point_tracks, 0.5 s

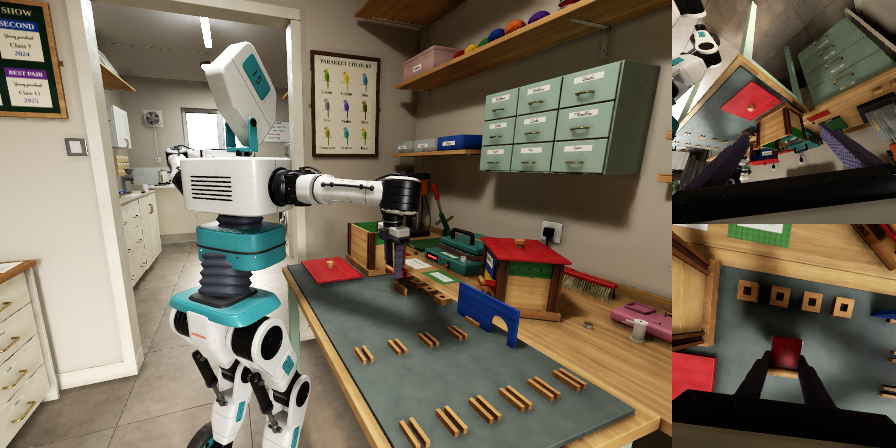R 198 164 1031, 6 97 22, 35 19 -92, 47. L -236 -141 1424, 71 70 -4, 24 -19 95, 128. Base. Camera 1240, 0 -98 -20
0: (392.2, 237.2, 1.005)
1: (387.7, 267.7, 1.062)
2: (398.0, 274.2, 1.001)
10: (267.4, 175.8, 1.429)
11: (291.1, 191.9, 1.495)
12: (278.7, 195.0, 1.354)
base: (0.000, 0.000, 0.000)

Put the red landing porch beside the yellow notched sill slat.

0: (392.8, 204.6, 1.060)
1: (384.3, 236.6, 1.098)
2: (399.1, 238.7, 1.066)
10: (267.5, 175.8, 1.429)
11: (291.1, 192.0, 1.495)
12: (278.7, 195.0, 1.354)
base: (0.000, 0.000, -0.001)
